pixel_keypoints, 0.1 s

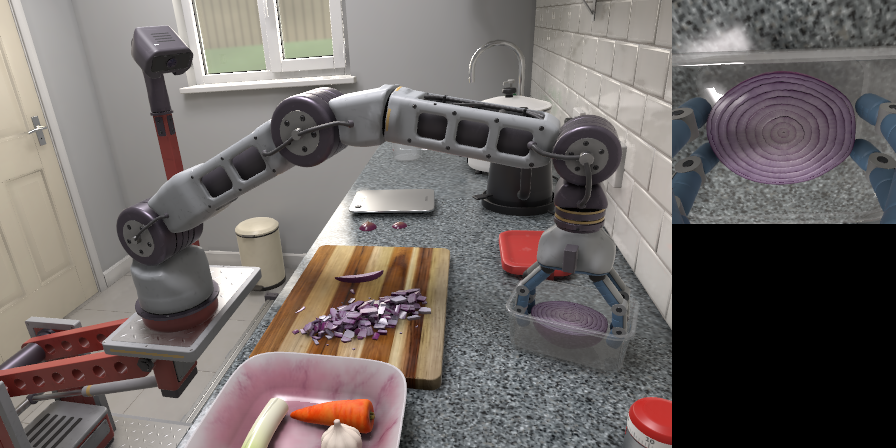R 335 139 695, 9 92 37, 83 13 -54, 100, tips 19 -58 147, 18 58 147, -18 58 147, -18 -57 147. Camera 458, -9 -92 -38

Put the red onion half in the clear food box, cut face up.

R739518494686618496780648492t500499500i500500500m500500500r500500500
